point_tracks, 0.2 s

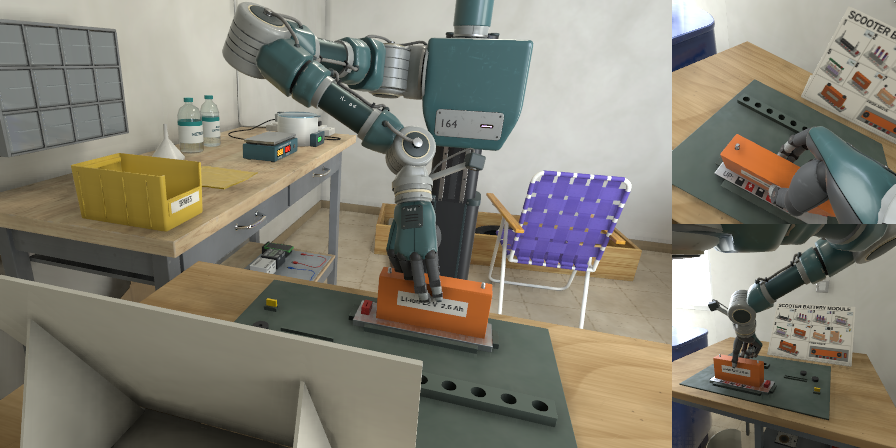R 157 100 729, 26 88 40, -28 46 -84, 31, tips 15 23 124, 24 69 126, 6 70 125, -10 43 56, -22 41 51. Base. Camera 1250, 4 -94 -35
0: (418.5, 219.2, 0.681)
1: (433.6, 275.9, 0.750)
2: (430.6, 294.3, 0.707)
3: (0.015, 0.023, 0.124)
4: (0.024, 0.069, 0.126)
5: (0.006, 0.070, 0.125)
6: (-0.010, 0.043, 0.056)
7: (-0.022, 0.041, 0.051)
base: (0.000, 0.000, 0.000)

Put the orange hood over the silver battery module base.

0: (418.4, 219.3, 0.681)
1: (433.5, 276.2, 0.750)
2: (430.5, 294.2, 0.708)
3: (0.016, 0.022, 0.124)
7: (-0.021, 0.041, 0.051)
